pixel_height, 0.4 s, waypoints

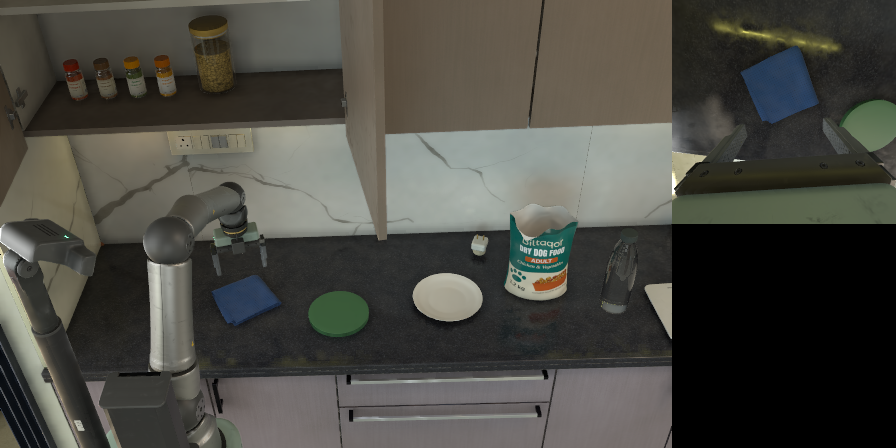R -321 1297 1510, 0 100 0, 97 0 23, 110. Camera 1452, -3 61 79, 100 5 0

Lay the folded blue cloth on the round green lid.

R233286065500467500500
